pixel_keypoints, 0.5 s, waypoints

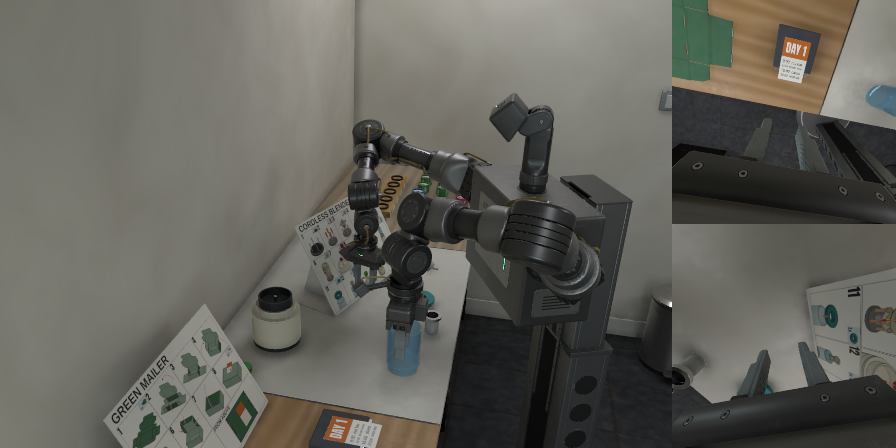R 87 179 1983, 0 91 42, -82 -24 51, 40. L 131 246 1315, 0 91 41, 29 -40 87, 34. Base. Camera 1092, 0 -91 -42

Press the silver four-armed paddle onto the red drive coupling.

R534536507542594507525585507 L567605500 B500500500
